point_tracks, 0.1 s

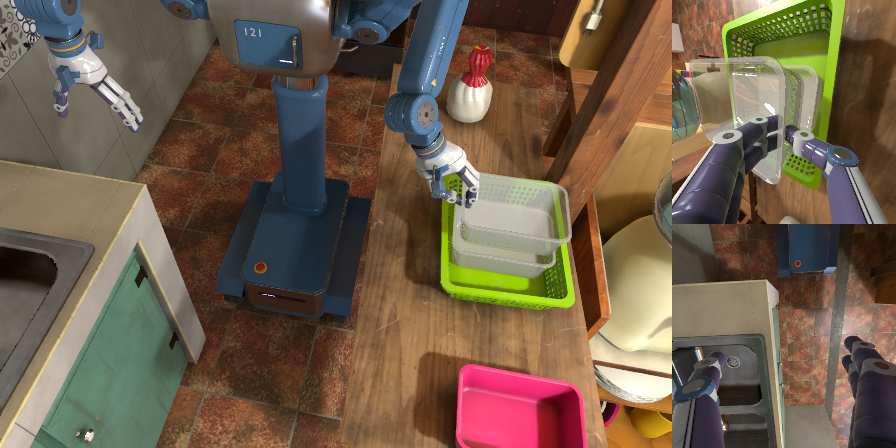R -447 -203 989, -2 61 79, 98 16 -10, 126, tips 0 -75 146, 12 74 147, -12 74 147. L 252 -51 1043, 53 59 61, -83 20 52, 0, tips 0 7 144, 12 -7 146, -12 -7 146. Camera 943, 2 -61 -79
0: (74.2, 60.8, 0.893)
1: (61.7, 109.5, 0.996)
2: (134.5, 120.7, 0.982)
3: (0.000, -0.075, 0.146)
4: (0.012, 0.074, 0.147)
5: (-0.012, 0.074, 0.147)
10: (437.2, 157.0, 0.970)
11: (457.3, 198.7, 1.048)
12: (466.9, 196.4, 1.038)
13: (0.000, 0.007, 0.144)
14: (0.012, -0.007, 0.146)
15: (-0.012, -0.007, 0.146)

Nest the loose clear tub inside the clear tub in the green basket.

0: (74.1, 60.8, 0.893)
1: (61.6, 109.5, 0.996)
2: (134.3, 120.8, 0.982)
10: (435.1, 160.2, 0.983)
11: (455.8, 202.2, 1.058)
12: (465.3, 199.8, 1.048)
13: (0.000, -0.020, 0.127)
14: (0.012, 0.018, 0.132)
15: (-0.012, 0.018, 0.132)
